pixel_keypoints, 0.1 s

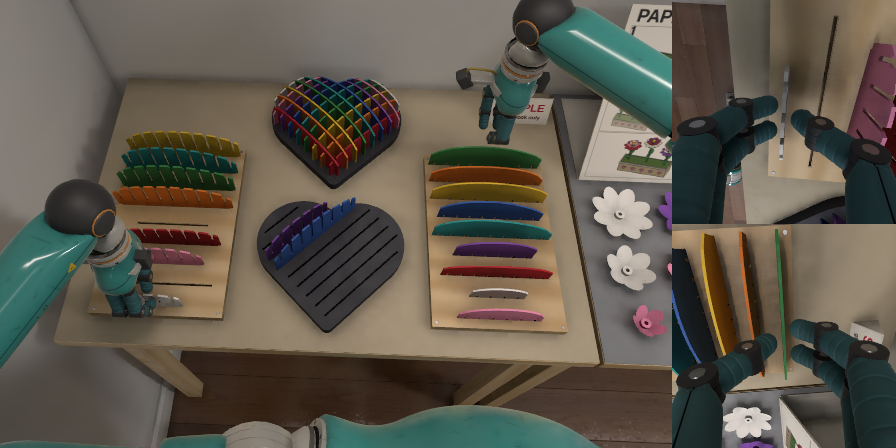R 256 -156 868, 0 42 91, 4 -91 41, 10, tips 0 -14 146, 12 13 147, -12 13 147. L -289 106 797, -1 51 86, 3 -86 51, 10, tips 0 14 146, 12 -13 146, -12 -13 146. Base. Camera 819, 1 -46 -89

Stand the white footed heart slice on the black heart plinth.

R676285500655370499653344501t500500500i500500499m500500499 L281549500311592498306614502t500495500i500504500m500505500 B500500500
